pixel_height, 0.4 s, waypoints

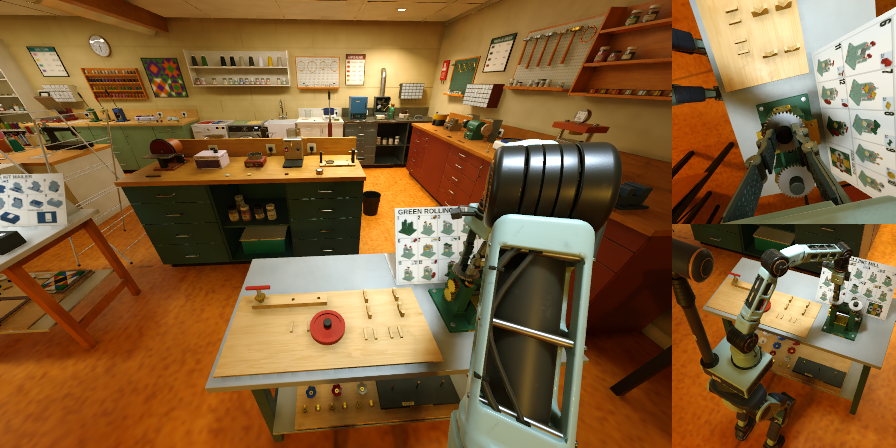R 396 461 503, -1 100 0, -10 0 99, 27. Base. Camera 677, 0 54 84, 100 0 0

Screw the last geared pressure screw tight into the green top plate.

R468263216499596500494 B500500500
